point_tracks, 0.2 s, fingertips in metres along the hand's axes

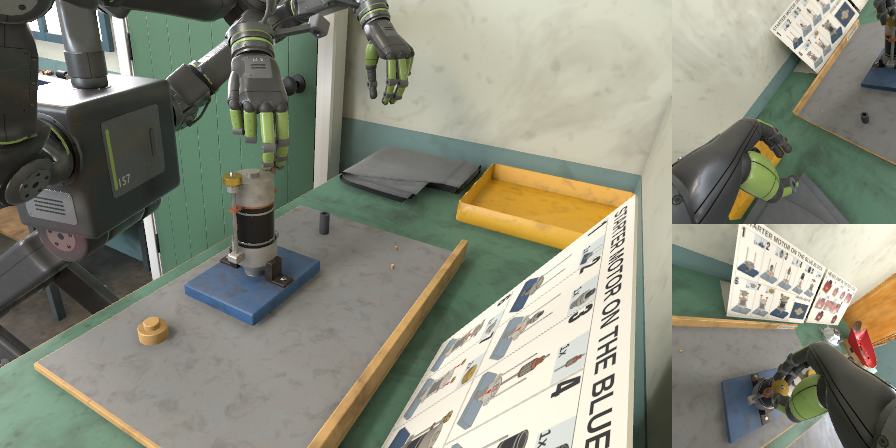R -93 -97 665, -4 89 45, 26 45 -86, 15, tips 15 32 124, 25 61 126, 6 64 126, -10 42 56, -22 42 51. L 91 -260 930, -5 89 46, -56 -41 72, 33, tips 15 -23 125, 24 -70 125, 6 -71 125, -10 -40 66, -22 -39 59. Base. Camera 427, 5 -89 -46
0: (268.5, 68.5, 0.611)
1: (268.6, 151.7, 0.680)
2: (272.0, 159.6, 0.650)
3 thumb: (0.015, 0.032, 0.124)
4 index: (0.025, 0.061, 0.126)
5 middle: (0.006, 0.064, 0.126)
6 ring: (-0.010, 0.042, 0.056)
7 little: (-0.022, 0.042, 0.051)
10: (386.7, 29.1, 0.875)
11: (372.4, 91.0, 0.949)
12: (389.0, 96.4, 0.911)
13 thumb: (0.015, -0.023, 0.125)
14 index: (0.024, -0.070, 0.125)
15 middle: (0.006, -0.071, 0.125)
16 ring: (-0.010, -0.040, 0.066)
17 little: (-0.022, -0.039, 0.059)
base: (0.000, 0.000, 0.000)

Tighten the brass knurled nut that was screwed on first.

0: (267.7, 68.4, 0.609)
1: (268.4, 153.2, 0.673)
2: (270.2, 157.9, 0.655)
3 thumb: (0.018, 0.053, 0.117)
4 index: (0.022, 0.049, 0.121)
5 middle: (0.006, 0.051, 0.121)
6 ring: (-0.011, 0.042, 0.057)
7 little: (-0.021, 0.041, 0.052)
10: (386.1, 28.8, 0.874)
11: (372.0, 90.8, 0.948)
12: (388.5, 96.1, 0.910)
15 middle: (0.006, -0.071, 0.126)
16 ring: (-0.010, -0.041, 0.065)
17 little: (-0.021, -0.039, 0.059)
